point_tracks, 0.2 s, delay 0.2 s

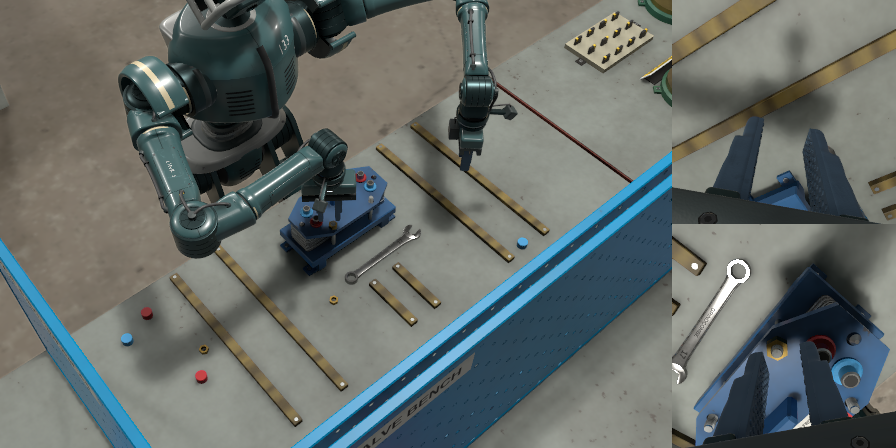R -14 -20 1751, 1 61 80, -100 4 -2, 25. L 290 -147 1848, 0 60 80, -4 80 -60, 31. Base. Camera 2364, 0 -61 -80
0: (327.4, 177.0, 1.656)
1: (338.7, 213.2, 1.751)
2: (317.8, 213.9, 1.751)
10: (470.3, 120.6, 1.752)
11: (464.1, 166.5, 1.832)
12: (462.8, 149.6, 1.863)
base: (0.000, 0.000, 0.000)

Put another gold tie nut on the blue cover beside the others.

0: (297.7, 192.7, 1.614)
1: (311.7, 226.2, 1.714)
2: (288.2, 232.7, 1.704)
10: (439.7, 147.5, 1.725)
11: (433.4, 192.8, 1.806)
12: (435.5, 175.4, 1.836)
